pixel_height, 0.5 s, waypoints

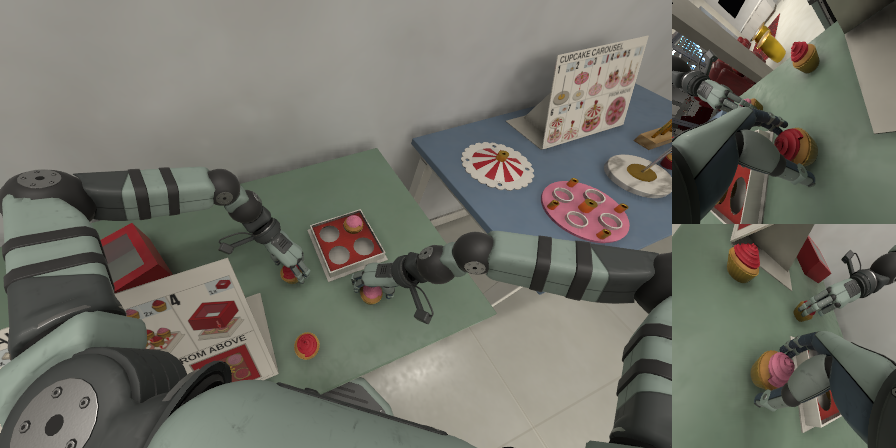R 89 615 232, 1 100 0, -96 1 29, 64, tips 13 2 105, 20 78 106, 5 79 105, -9 34 55. L -116 613 287, 0 100 -1, -85 0 53, 69, tips 12 2 106, 20 -81 106, 5 -78 105, -8 -34 55. Base. Head 14 55. Camera 653, 0 82 57, 100 0 0

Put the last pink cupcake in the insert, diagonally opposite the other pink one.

R372291031500500500499t500500500i500499500m500499500r501500501 L289270034500500500495t500498499i500504499m500501500r500501500 B500500500 E500499
